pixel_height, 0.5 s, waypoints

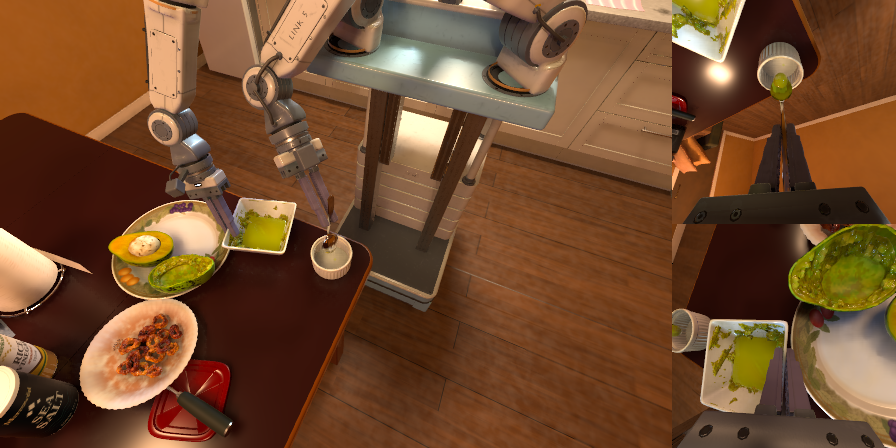R -238 578 394, 26 89 -37, -94 33 12, 4. L -18 465 345, 39 73 -56, 82 0 57, 8. Camera 626, -1 81 58, 100 1 0

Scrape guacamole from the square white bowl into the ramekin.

R230230048500500501496 L320218129500500500492
